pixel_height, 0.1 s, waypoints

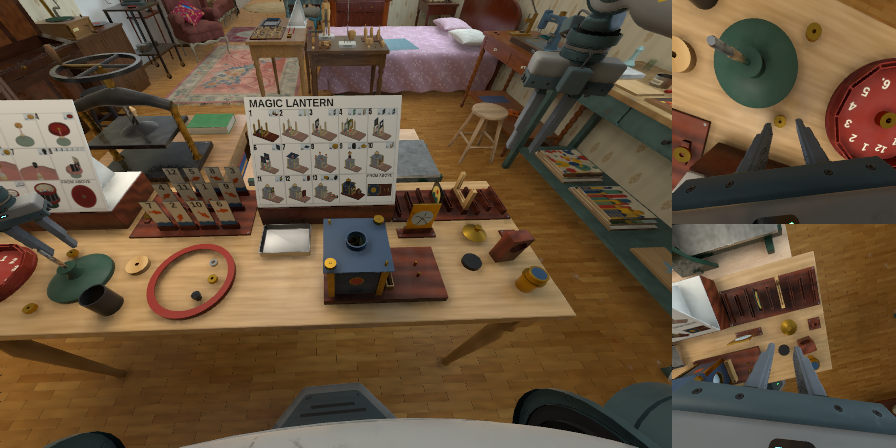R 418 297 487, 0 100 0, 94 0 -35, 34. L -791 574 401, 0 100 0, -85 0 -52, 44. Base. Camera 607, 0 76 65, 100 0 0

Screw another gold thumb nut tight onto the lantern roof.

R523143311500500500500 L059246035501501500500 B500500500
